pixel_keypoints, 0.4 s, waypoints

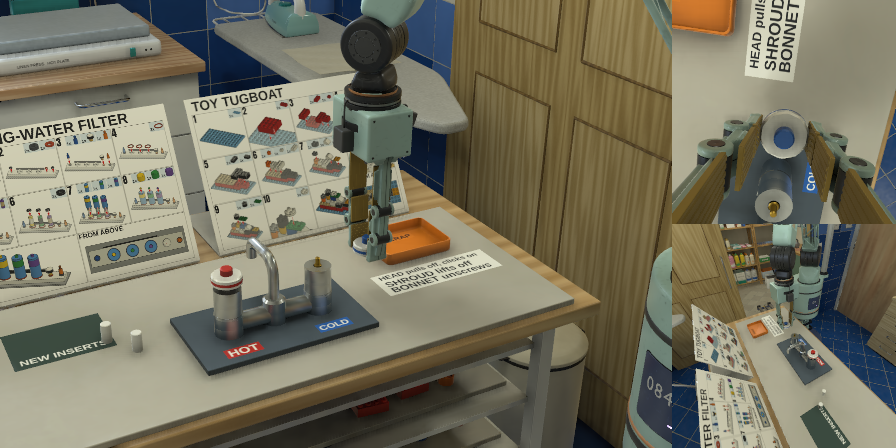R 52 25 1649, -2 90 44, 48 39 -79, 48. Camera 886, 1 -90 -44

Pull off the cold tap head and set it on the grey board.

R539482523528565520545588526
